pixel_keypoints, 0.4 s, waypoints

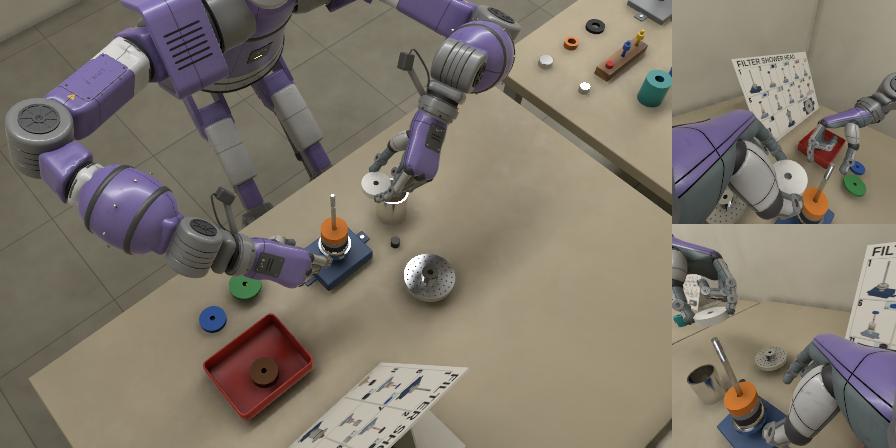R -47 46 1171, 32 -7 95, 88 38 -27, 35, tips 15 13 124, 15 81 126, 6 44 73, -10 40 65. L 69 -67 1138, -62 48 62, -12 -84 53, 26, tips 15 -18 124, 15 -74 125, 7 -44 67, -10 -41 60. Base. Camera 1142, -2 -54 -84

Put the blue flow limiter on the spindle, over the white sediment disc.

R377594510408572506430597503t500500500i500501500m500500500r500500500 L551380472500427473501451479t502494499i501506499m500500500r500500500 B500500500
